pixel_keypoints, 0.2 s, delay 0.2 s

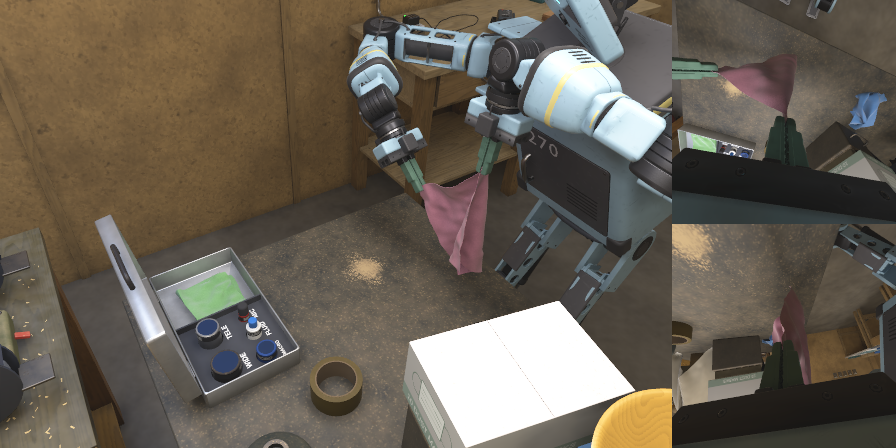R 188 -85 1216, 46 89 -1, 79 -40 47, 2. L 284 -109 1035, -11 81 57, 63 50 -59, 2. Base. Camera 930, 0 -76 -65

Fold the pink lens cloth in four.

R554356500571431507579425510 L656327511649416513636410513 B500500500
